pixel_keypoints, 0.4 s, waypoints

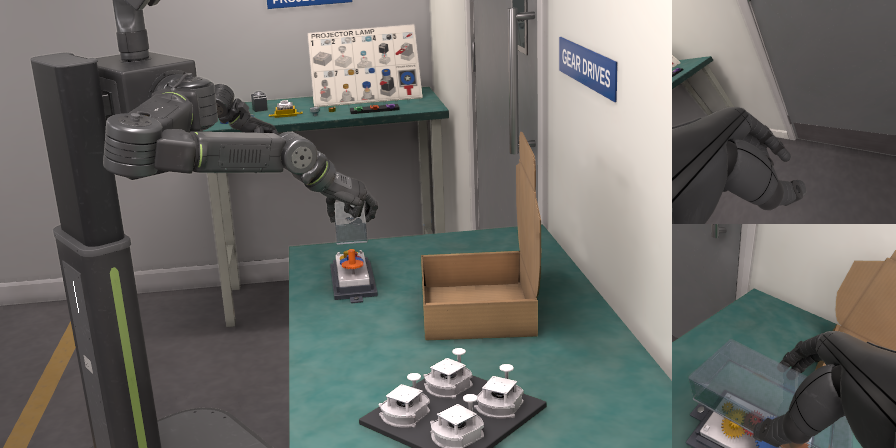R 29 -16 1797, 5 74 67, 100 -8 1, 53, tips 13 6 105, 19 71 105, 5 71 105, -8 35 47, -18 35 43. L -170 -189 2464, 35 94 1, -70 27 -66, 13, tips 13 -21 105, 13 -58 105, 5 -37 62, -9 -34 55, -18 -33 50. Base. Camera 708, -7 -94 -32

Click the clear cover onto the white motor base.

R510425500497498500527494500t502530495i499484498m500484497r500500500l501499501 L421332500431397499442392501t500500499i500500500m500500499r500500499l500500500 B500500500
